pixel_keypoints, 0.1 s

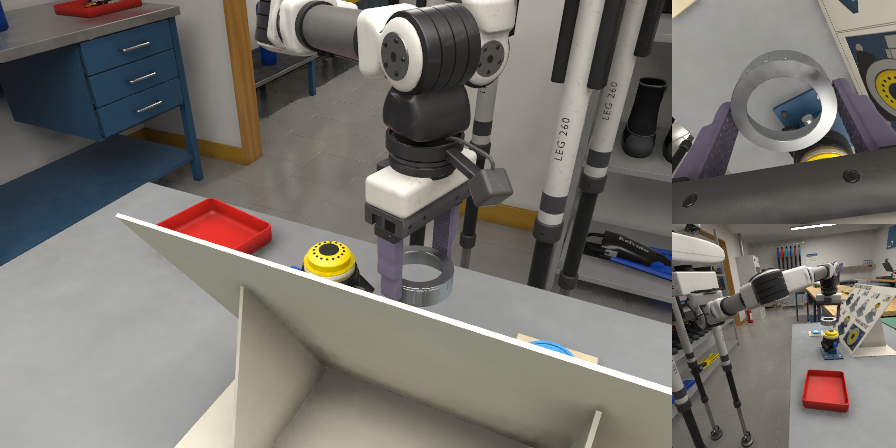R 85 46 554, 4 85 53, -71 40 -58, 73. Camera 462, -3 -85 -53

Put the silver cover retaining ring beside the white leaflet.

R603456509624582495565628522
